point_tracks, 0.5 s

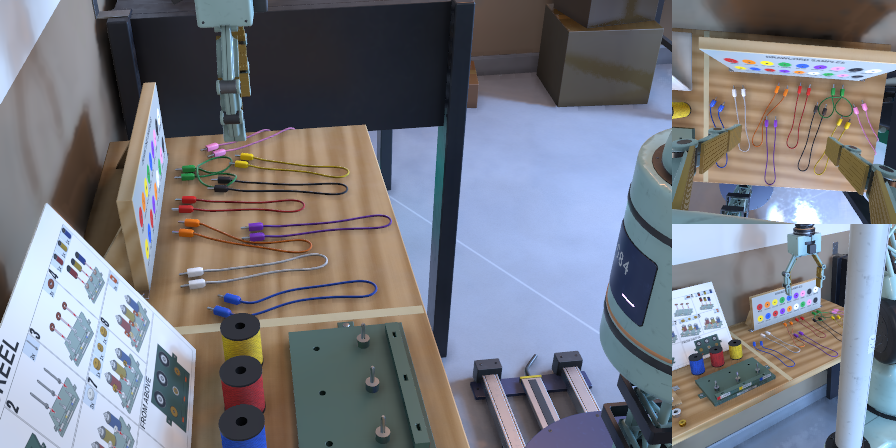R -160 -182 1273, 2 83 56, -5 -56 83, 153. Base. Camera 766, -2 -83 -56
0: (229.8, 40.7, 1.206)
1: (233.6, 136.0, 1.202)
2: (239.9, 89.3, 1.345)
base: (0.000, 0.000, 0.000)

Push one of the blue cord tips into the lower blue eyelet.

0: (228.0, 113.3, 1.158)
1: (227.6, 197.9, 1.188)
2: (242.9, 168.6, 1.262)
